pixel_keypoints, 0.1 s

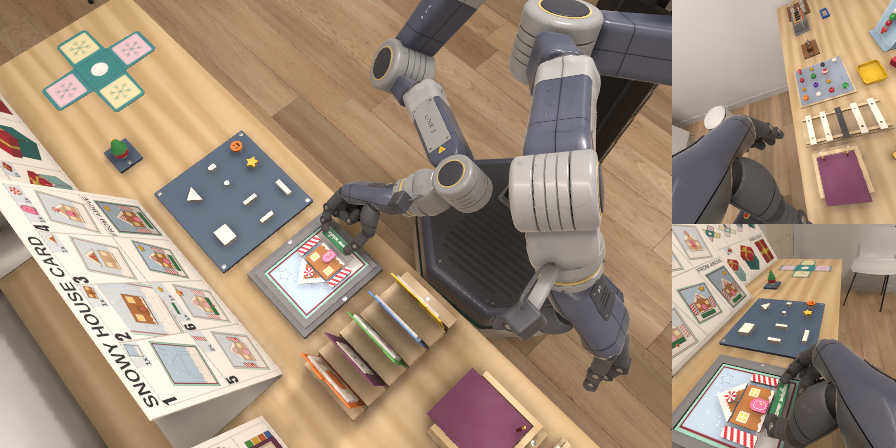R 3 20 963, -45 72 52, -67 -66 34, 25, tips 15 19 124, 15 74 125, 6 44 66, -10 41 59, -21 41 53. L 235 141 642, -19 48 86, -85 -52 10, 96, tips 15 12 123, 21 -106 124, 4 -106 125, -13 -107 122, -28 -104 102. Camera 922, -3 -43 -90

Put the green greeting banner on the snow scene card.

R539442501510532503498514498t501509499i501492499m500500498r500501499l500501499 L772632500
